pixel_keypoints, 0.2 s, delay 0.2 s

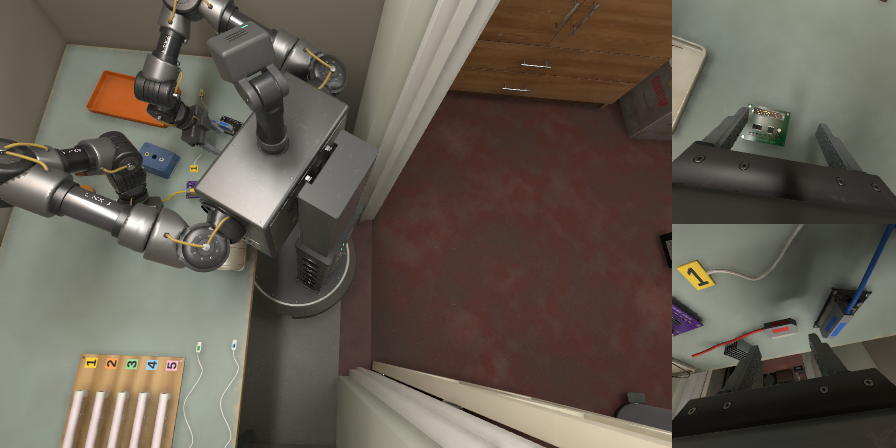R -380 -266 1183, 42 28 86, 2 -95 30, 67. L -544 29 1078, -4 74 68, -99 5 -11, 94. Base. Camera 1142, 8 -30 -95

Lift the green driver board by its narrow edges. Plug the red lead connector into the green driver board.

R359350509385397508388361508 L308470509299517508340515508 B500500500
